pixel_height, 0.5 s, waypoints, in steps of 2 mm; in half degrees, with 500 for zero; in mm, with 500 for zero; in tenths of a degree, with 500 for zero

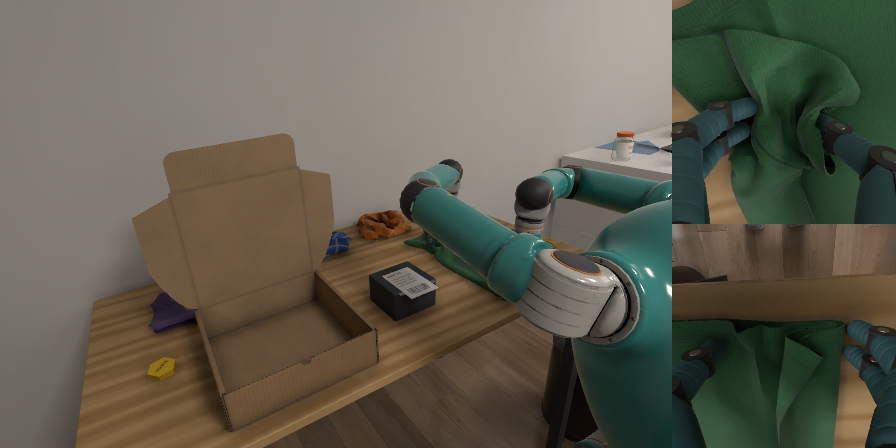R 402 542 800, -5 100 -2, -88 -6 -47, 101, tips 0 -59 146, 12 60 146, -12 60 147. L 287 541 1061, 0 99 14, 100 -2 8, 47, tips 0 31 145, 12 -30 146, -12 -37 146. Base. Camera 1362, -3 39 92, 100 9 0

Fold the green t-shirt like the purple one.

R518285409499500501501t500500501i500500500m500500500 L442241410500500499499t500500500i500500500m500503500 B500500500
